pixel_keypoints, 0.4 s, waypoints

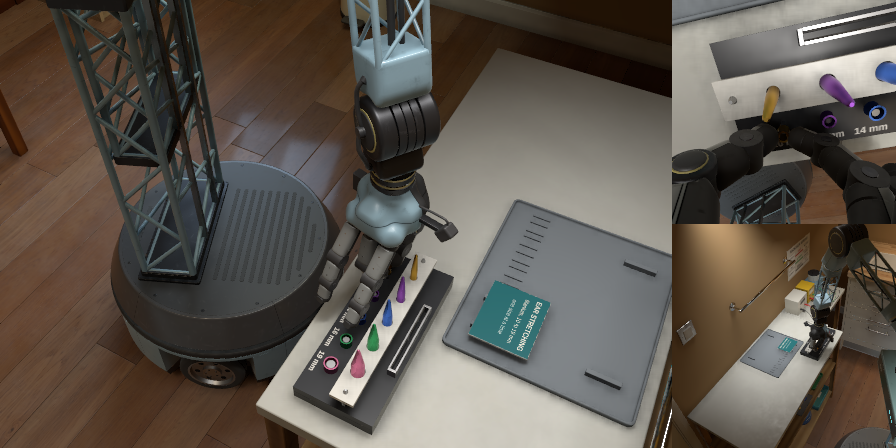R 78 58 1040, 2 66 75, -68 56 -47, 8, tips 0 -17 175, 30 114 166, 0 14 177, -30 106 170. Base. Camera 881, 0 -66 -75

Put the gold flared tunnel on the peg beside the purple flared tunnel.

R553483507554556505546568508t500502499i500500500m500496499r500501500 B500500500
